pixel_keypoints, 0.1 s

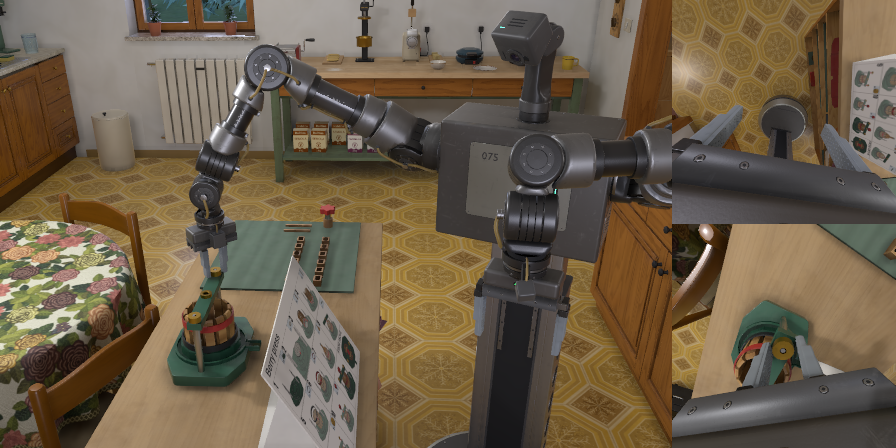R -295 111 1560, 2 91 42, 82 -26 52, 33. L 287 178 1012, 3 91 42, -88 -18 44, 110. Base. Camera 932, -2 -91 -42

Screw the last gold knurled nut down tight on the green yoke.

R375500500372570502386562497 L686567500 B500500500
